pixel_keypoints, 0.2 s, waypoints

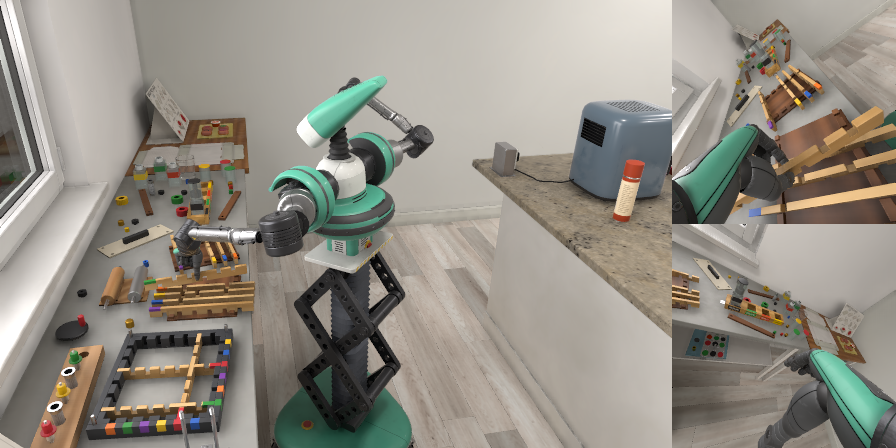R -37 -370 2164, -1 90 44, -93 -17 33, 96, tips 15 -12 123, 21 106 124, 4 106 125, -13 107 122, -28 104 102. L -427 154 1634, 1 89 45, 35 42 -84, 0, tips 15 -37 124, 16 -58 125, 7 -45 63, -10 -42 57, -22 -41 51. Base. Camera 962, -1 -90 -44

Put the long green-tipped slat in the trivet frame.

R490319500 L347538462354593464352589463t501491497i502508497m500500500r499499499l500499500 B500500500
